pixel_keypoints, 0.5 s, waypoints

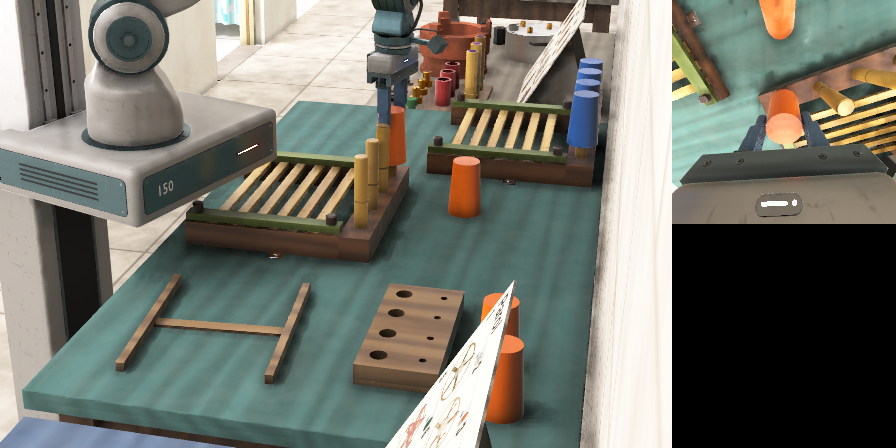R 99 -189 1986, 0 92 39, -48 34 -81, 49. Base. Camera 1542, 0 -92 -40

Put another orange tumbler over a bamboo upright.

R556217494565308497545326492 B500500500
